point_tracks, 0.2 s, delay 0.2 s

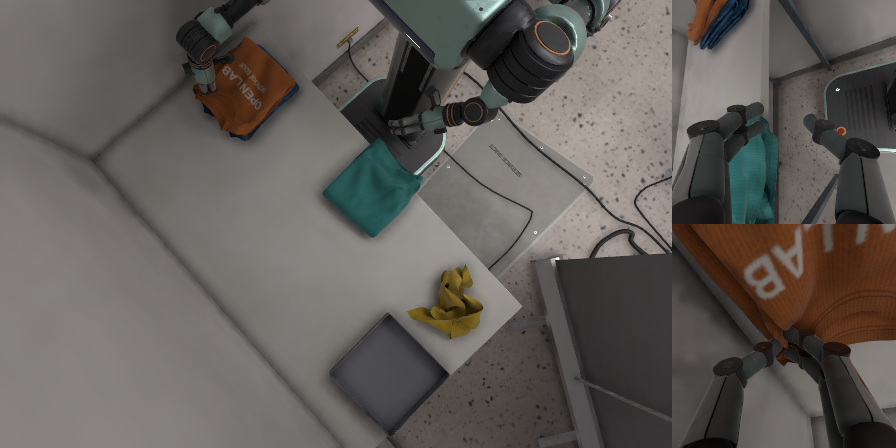R -358 -386 1300, -19 11 98, 34 94 -4, 0, tips 0 -9 146, 12 7 148, -12 6 147. L 178 -278 1314, -74 0 68, 61 -42 67, 43, tips 0 31 146, 12 -30 147, -12 -30 146. Base. Camera 1322, 0 -10 -99
0: (200.6, 63.0, 1.183)
1: (203.3, 78.9, 1.301)
2: (205.7, 85.6, 1.300)
3: (0.000, -0.009, 0.146)
4: (0.012, 0.007, 0.148)
5: (-0.012, 0.006, 0.147)
10: (437.5, 116.3, 1.233)
11: (405.2, 119.6, 1.335)
12: (393.2, 126.1, 1.293)
13: (0.000, 0.031, 0.146)
14: (0.012, -0.030, 0.147)
15: (-0.012, -0.030, 0.146)
base: (0.000, 0.000, 0.000)

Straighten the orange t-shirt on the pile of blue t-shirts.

0: (200.0, 62.8, 1.180)
1: (202.7, 78.7, 1.298)
2: (205.1, 85.4, 1.297)
3: (0.000, 0.022, 0.126)
4: (0.012, -0.019, 0.134)
5: (-0.012, -0.019, 0.133)
10: (437.4, 116.3, 1.233)
11: (405.2, 119.7, 1.335)
12: (393.1, 126.1, 1.293)
15: (-0.012, -0.030, 0.147)
